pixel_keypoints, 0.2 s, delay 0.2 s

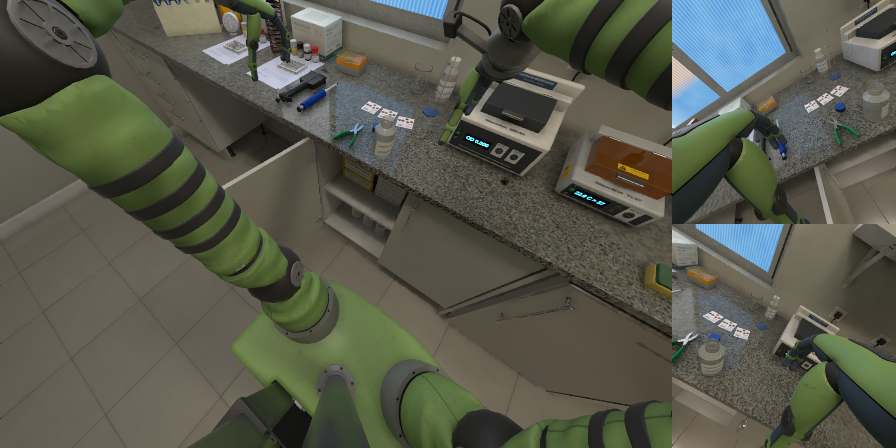R 254 -216 478, -6 47 88, 59 -70 41, 113, tips 15 -22 143, 23 105 144, 6 106 144. L -173 -418 589, 0 50 86, -56 72 -42, 102, tips 15 18 143, 23 -99 144, 6 -100 144. Camera 1470, 0 -50 -87

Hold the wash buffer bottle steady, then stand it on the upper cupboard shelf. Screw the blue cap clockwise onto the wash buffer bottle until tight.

R646297635593384616607339603t500509503i500494501m500497500 L461186561460284557474258545t500491500i500518500m500518500
